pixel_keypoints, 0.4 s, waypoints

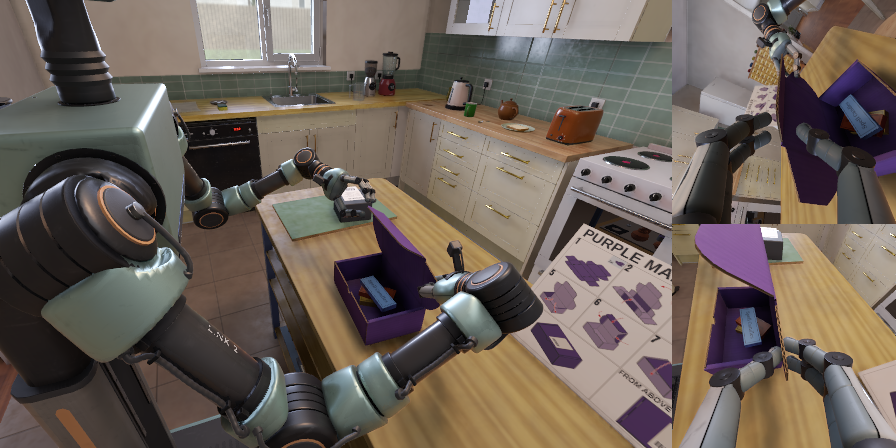R 205 126 657, -7 13 99, 98 -18 9, 0, tips 0 -8 145, 12 6 146, -12 7 146. L 72 -47 825, 65 55 -52, -44 83 33, 27, tips 0 22 145, 12 -21 147, -12 -22 147. Base. Camera 1473, 3 -85 -52

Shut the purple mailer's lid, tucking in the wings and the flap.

R625596500594591500603588500t500513493i500491496m500490496 L498421530518474549532452564t500500500i500500500m500500500 B500500500
